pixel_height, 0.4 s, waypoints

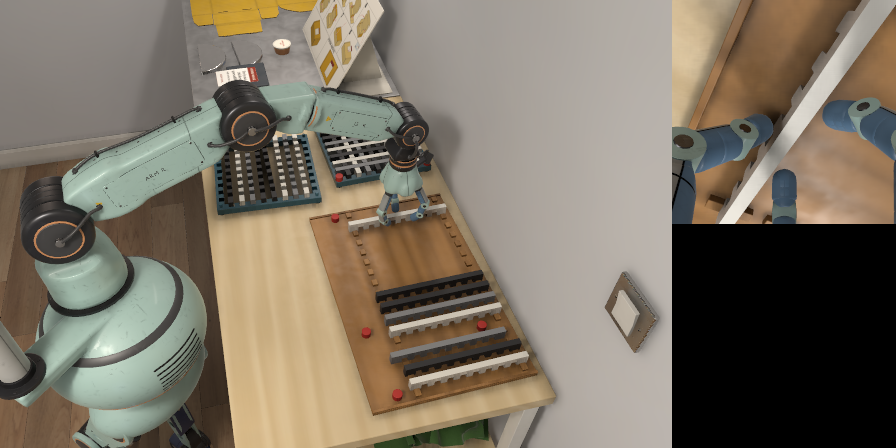R 143 1037 1037, 0 100 0, 25 0 -97, 44, tips 0 -17 146, 32 18 146, -31 18 146. Base. Camera 1073, 0 72 69, 100 0 0

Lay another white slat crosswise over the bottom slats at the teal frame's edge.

R398206056500500500499t500499499i500500500m500500500 B500500500
